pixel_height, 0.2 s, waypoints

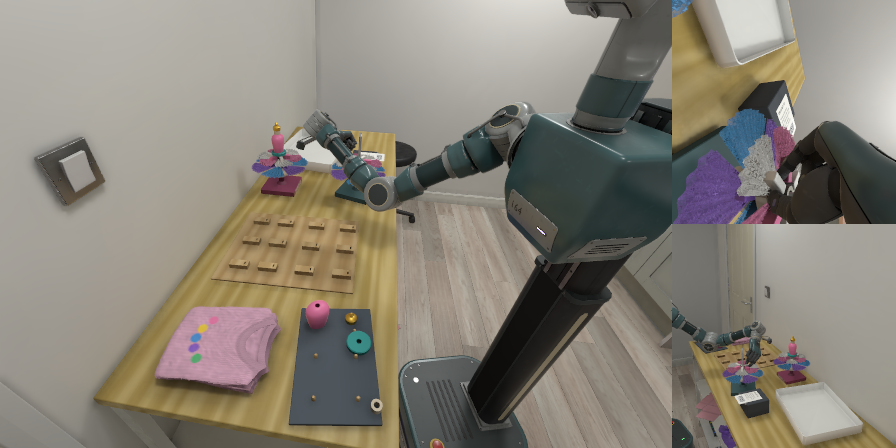R 67 490 1061, 61 79 -5, 12 -2 99, 5, tips 14 32 124, 16 59 124, 7 44 66, -10 42 58, -22 40 53. Base. Camera 634, 1 60 80, 100 -2 0

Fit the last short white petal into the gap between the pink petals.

R350156157500499500507t501496501i499506501m500500499r500500499l500500500 B500500500
